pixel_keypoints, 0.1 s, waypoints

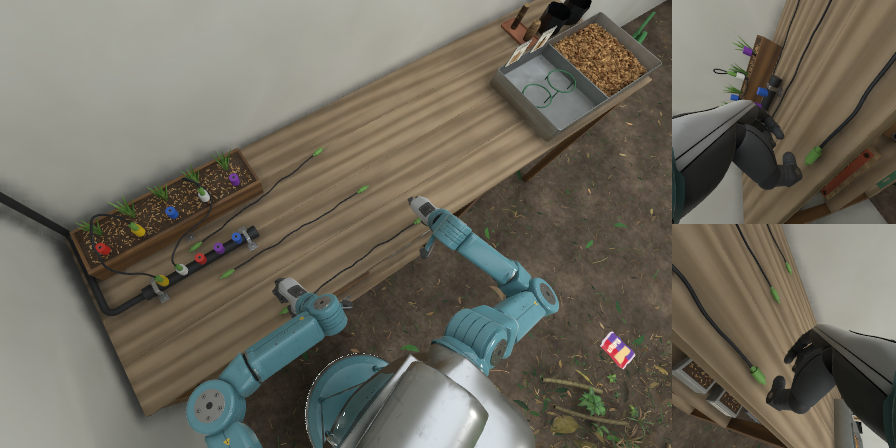R 260 -28 1097, 26 14 96, -55 -79 26, 14, tips 17 27 106, 17 68 108, 6 43 74. L -139 212 976, -38 53 76, 56 78 -26, 14, tips 18 -26 106, 18 -68 108, 6 -44 74. Base. Camera 1047, 7 -36 -93

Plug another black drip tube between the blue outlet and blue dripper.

R581482542584496539580487537t501500500i500499500m500500500 L462601541452634537445617537t500500500i500500500m500500499 B500500500
